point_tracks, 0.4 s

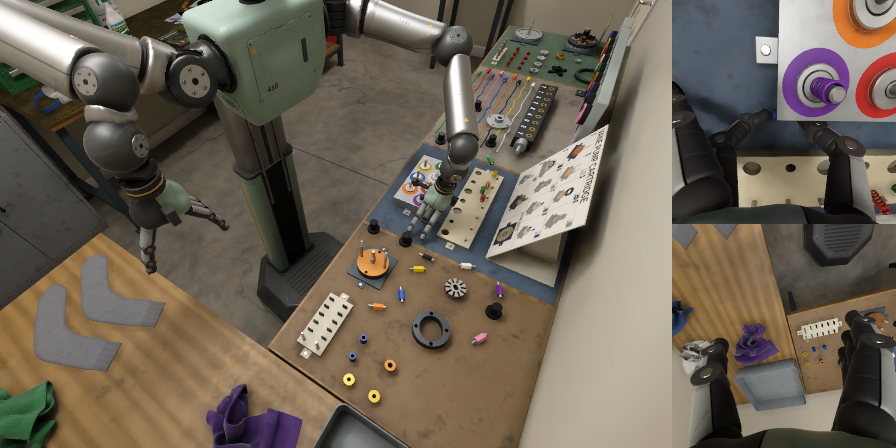R -291 33 662, 6 62 79, 68 -60 42, 126, tips 0 -75 145, 23 74 147, 0 74 147, -23 74 147. L 309 -33 1138, -6 50 86, 57 -69 45, 29, tips 0 24 145, 23 -102 130, 0 -23 146, -23 -102 129. Base. Camera 1789, -6 -62 -78
0: (154.8, 198.5, 0.567)
1: (149.7, 264.9, 0.631)
2: (215.6, 217.9, 0.692)
3: (0.000, -0.075, 0.145)
4: (0.023, 0.074, 0.147)
5: (0.000, 0.074, 0.147)
6: (-0.023, 0.074, 0.147)
10: (440.0, 192.0, 1.035)
11: (431.4, 208.1, 1.149)
12: (424.8, 218.1, 1.127)
13: (0.000, 0.024, 0.145)
14: (0.023, -0.102, 0.130)
15: (0.000, -0.023, 0.146)
16: (-0.023, -0.102, 0.129)
base: (0.000, 0.000, 0.000)

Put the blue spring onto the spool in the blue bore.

0: (154.6, 198.4, 0.567)
1: (149.4, 264.9, 0.631)
2: (215.3, 217.9, 0.692)
10: (439.8, 192.5, 1.038)
11: (431.1, 209.0, 1.151)
12: (425.0, 218.1, 1.131)
13: (0.000, 0.021, 0.145)
14: (0.023, -0.103, 0.130)
15: (0.000, -0.021, 0.147)
